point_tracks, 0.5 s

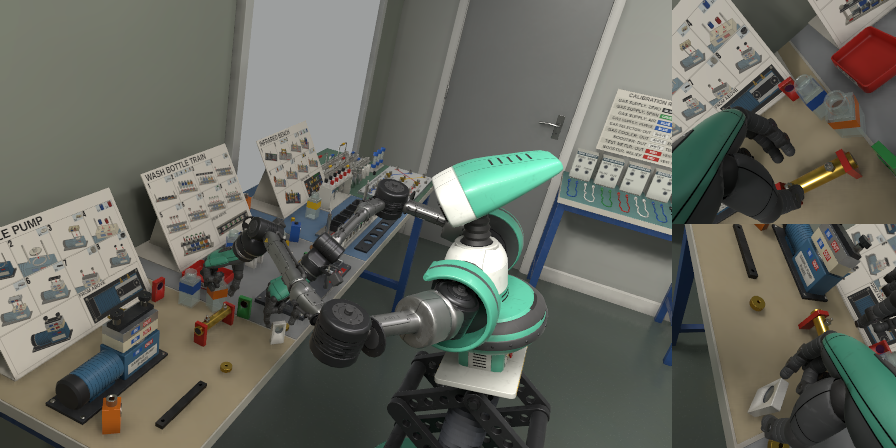R -138 242 1382, -16 89 42, -91 3 -42, 28, tips 15 17 125, 15 76 126, 6 44 74, -10 41 66, -21 39 60. L -274 154 1349, -16 90 42, 91 30 -30, 31, tips 15 -24 124, 24 -69 125, 6 -70 125, -10 -40 66, -21 -39 60. Base. Camera 882, 17 -89 -42
0: (285.4, 279.4, 1.332)
1: (288.3, 319.5, 1.392)
2: (270.1, 321.6, 1.372)
3: (0.015, 0.017, 0.125)
4: (0.015, 0.076, 0.126)
5: (0.006, 0.044, 0.074)
6: (-0.010, 0.041, 0.066)
7: (-0.021, 0.039, 0.060)
10: (225.6, 243.2, 1.299)
11: (230.7, 290.4, 1.341)
12: (212.9, 283.3, 1.357)
13: (0.015, -0.024, 0.124)
14: (0.024, -0.069, 0.125)
15: (0.006, -0.070, 0.125)
16: (-0.010, -0.040, 0.066)
17: (-0.021, -0.039, 0.060)
base: (0.000, 0.000, 0.000)

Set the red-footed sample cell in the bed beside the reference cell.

0: (285.1, 281.7, 1.334)
1: (287.7, 321.6, 1.394)
2: (270.0, 323.6, 1.375)
3: (0.015, 0.019, 0.125)
4: (0.015, 0.075, 0.126)
5: (0.006, 0.043, 0.075)
10: (225.9, 243.2, 1.300)
11: (231.0, 290.4, 1.342)
12: (213.1, 283.3, 1.357)
